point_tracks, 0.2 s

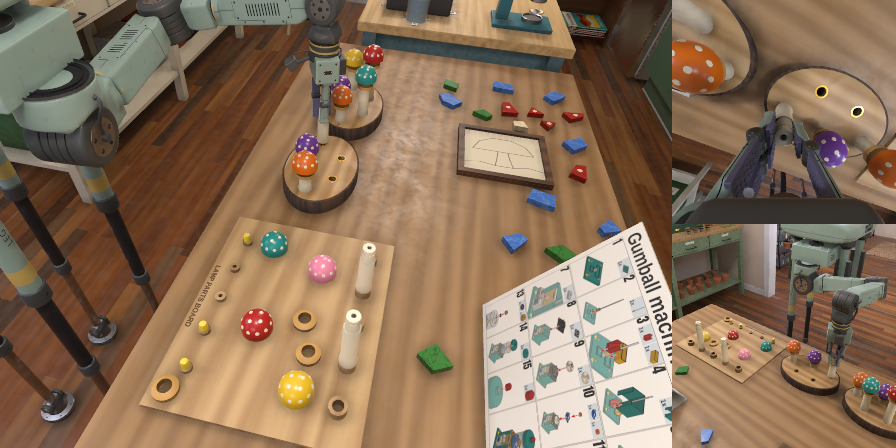R -31 -266 1053, -4 70 71, 21 70 -68, 20. Base. Camera 689, 5 -70 -71
0: (323.1, 63.1, 0.968)
1: (320.2, 107.0, 1.067)
2: (323.5, 116.0, 1.040)
base: (0.000, 0.000, 0.000)

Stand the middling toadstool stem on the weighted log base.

0: (323.3, 67.2, 0.974)
1: (320.6, 111.3, 1.070)
2: (323.4, 118.7, 1.048)
